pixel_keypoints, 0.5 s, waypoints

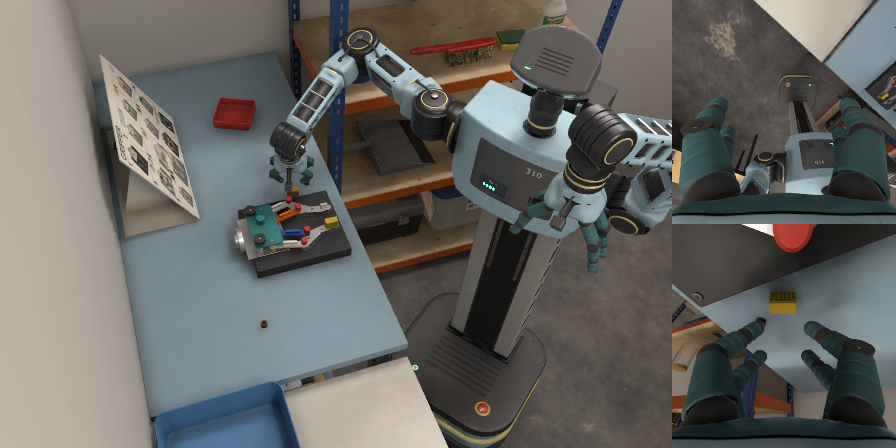R -117 -135 1836, -1 29 96, -100 -3 -1, 41, tips 19 -28 132, 19 29 131, -19 28 131, -19 -28 131. L 356 23 1099, -2 65 76, -82 -45 36, 112, tips 19 66 131, 19 -66 131, -19 -66 131, -19 66 131. Base. Camera 1375, 2 -65 -76

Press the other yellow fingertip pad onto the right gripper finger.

R454412514466436513446436513t500500500i500500500m500499500 L742443501683493500759549501 B500499500
